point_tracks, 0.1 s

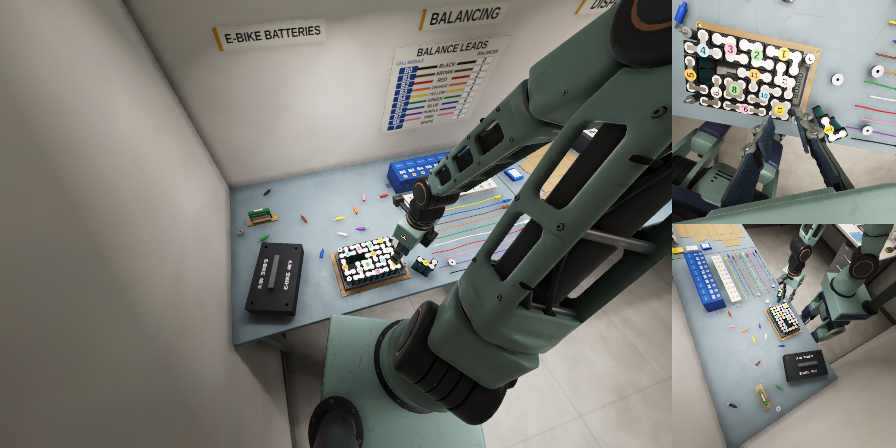R 196 91 685, -1 56 83, 75 -55 38, 33. Base. Camera 752, 0 -56 -83
0: (411.4, 232.3, 0.586)
1: (394.4, 258.6, 0.675)
2: (405.6, 248.0, 0.695)
base: (0.000, 0.000, 0.000)

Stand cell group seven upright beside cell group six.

0: (431.4, 231.7, 0.589)
1: (413.1, 258.7, 0.677)
2: (421.9, 246.8, 0.700)
